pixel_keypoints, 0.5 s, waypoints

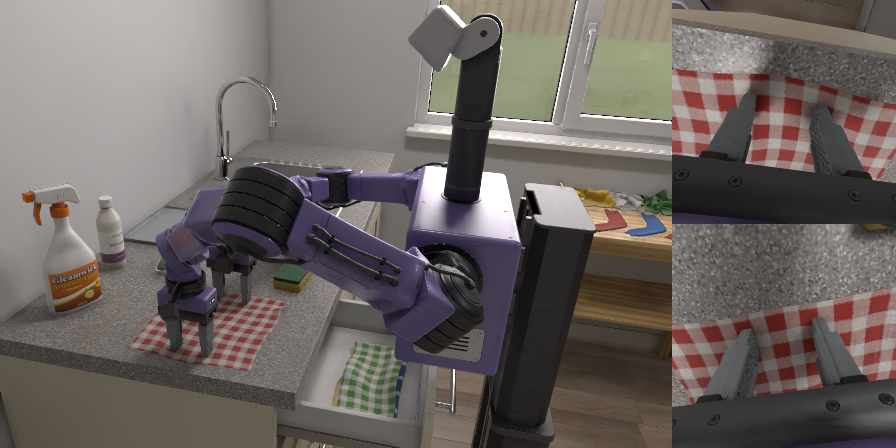R -225 156 1177, -4 91 41, 97 14 -21, 52. L -271 229 1009, -4 91 41, -97 -13 21, 52. Base. Camera 1555, 4 -91 -41

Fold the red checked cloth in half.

R395534502383603501411610502 L351601502340678501372687503 B500500500
